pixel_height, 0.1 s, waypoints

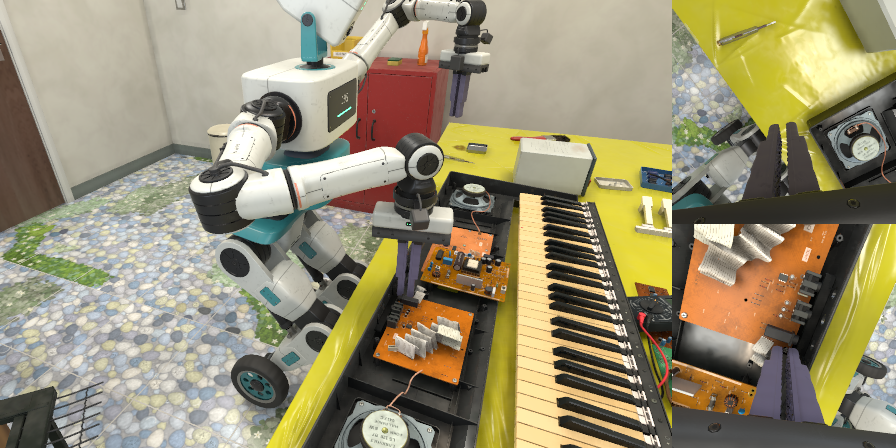R 129 480 594, 1 100 0, -97 1 23, 6. L 353 309 1197, 0 100 0, 69 0 -72, 8. Base. Camera 516, 0 50 87, 100 0 0

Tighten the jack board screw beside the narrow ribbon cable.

R404287037501499500504 L455111207499499500501 B500500500
